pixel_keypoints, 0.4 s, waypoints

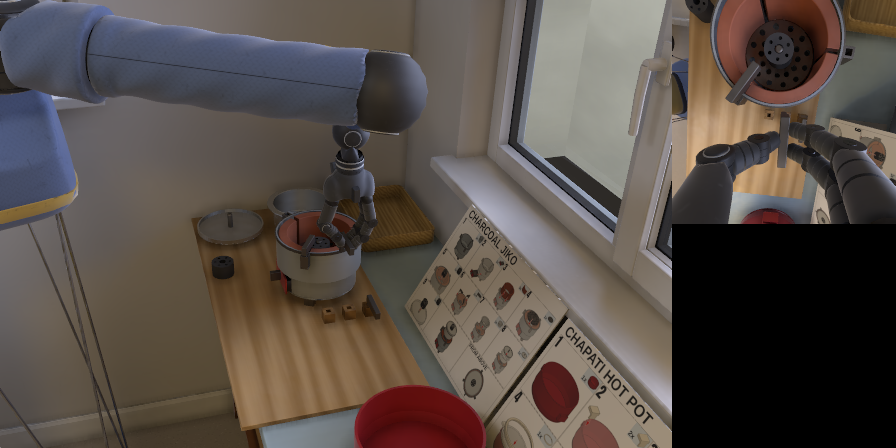R 24 31 1673, -3 83 55, 94 -17 30, 6, tips 0 -15 175, 15 13 177, -15 13 177. Camera 1847, 1 -87 -50

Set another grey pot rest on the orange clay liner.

R487400535482472532490469532t500523489i500482492m500482492
